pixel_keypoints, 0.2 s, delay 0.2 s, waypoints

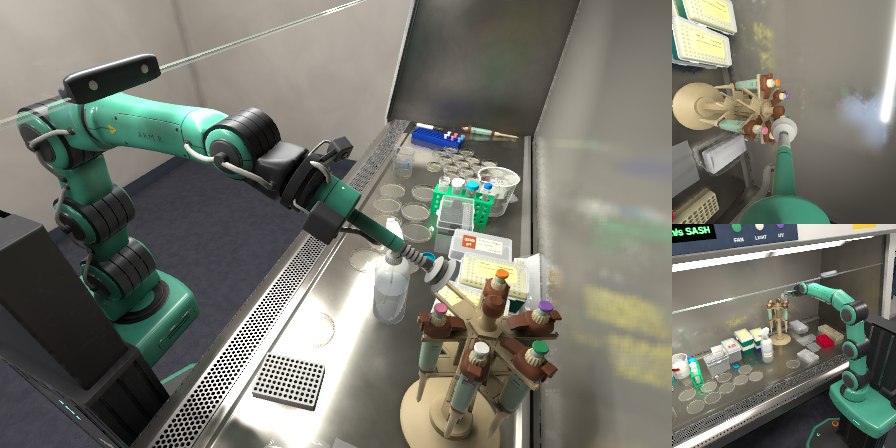R 123 59 399, 83 55 0, 40 -60 -70, 40. Camera 660, -3 -79 -62

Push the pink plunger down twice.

R521501475593610476627573472
